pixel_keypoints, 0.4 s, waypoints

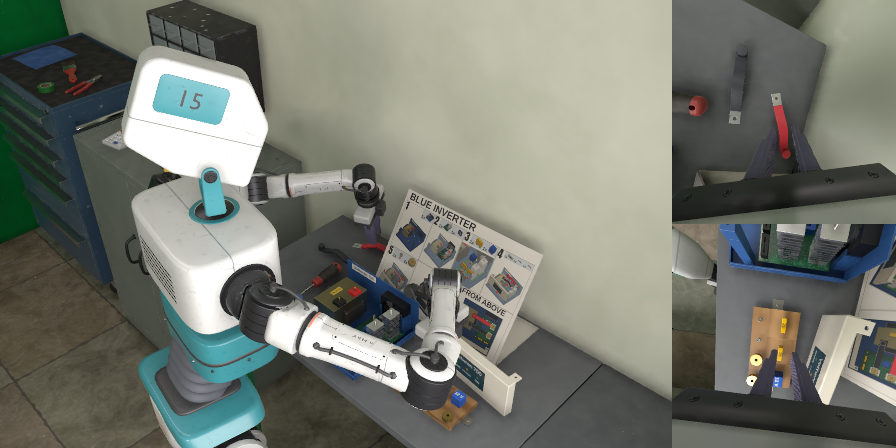R 238 332 1616, 4 81 59, 74 -42 52, 24. L 113 33 2064, 15 60 78, 35 -77 53, 29. Base. Camera 1285, -4 -82 -58

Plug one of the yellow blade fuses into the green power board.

R602677511593740510606725510 L533478500 B500500500
